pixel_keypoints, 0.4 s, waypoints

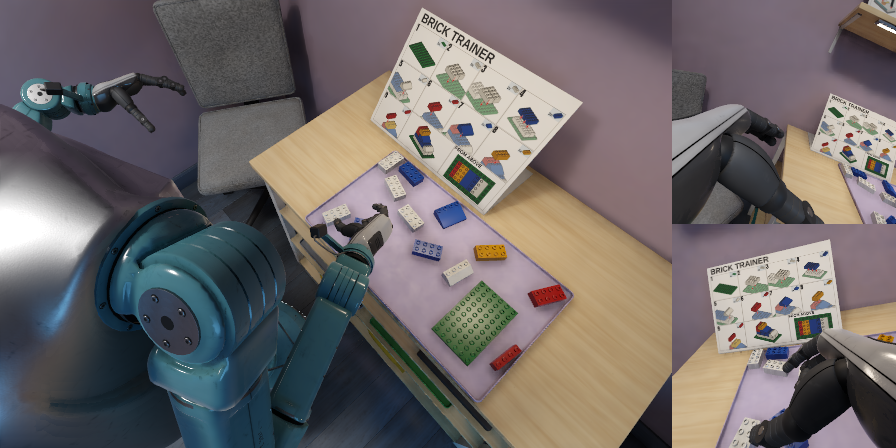R 46 -19 713, -29 -35 89, 92 -37 15, 49, tips 15 3 125, 16 90 125, 6 43 74. L -381 -260 758, 87 46 16, -39 85 -34, 96, tips 15 12 123, 21 -106 124, 4 -106 125. Base. Camera 748, -5 -47 -88

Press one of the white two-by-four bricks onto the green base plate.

R527508533494501539525482539t500498500i500502500m500500501 L277282500314354500343297500 B500500499
